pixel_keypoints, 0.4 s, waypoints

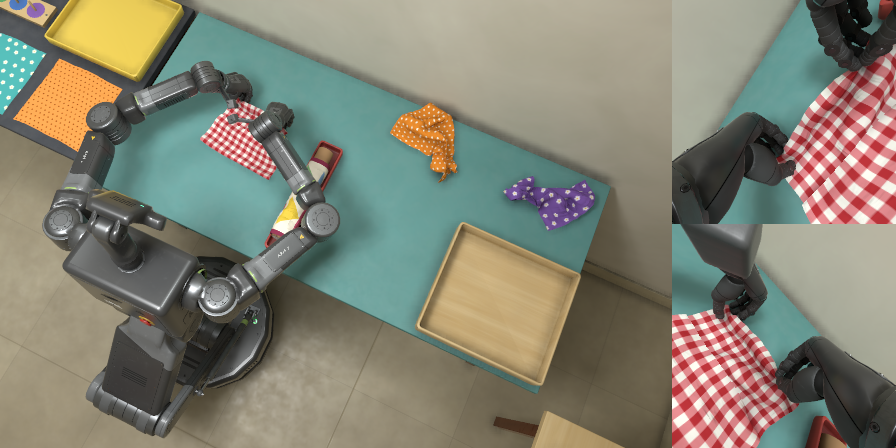R -189 -307 1706, -1 30 95, 20 -93 29, 0, tips 15 45 122, 21 55 125, 4 55 124, -13 51 122, -28 53 109. L -312 -395 1777, -14 37 92, -77 54 -33, 16, tips 15 -31 125, 21 -61 126, 4 -63 125, -13 -63 122, -27 -66 109. Base. Camera 1626, 1 -28 -96

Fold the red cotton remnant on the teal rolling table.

R435324500t501504498i500495498m500499500r500500500l500500500 L403285499403320501408315498t500493500i500511499m500508500r500510500l500508500
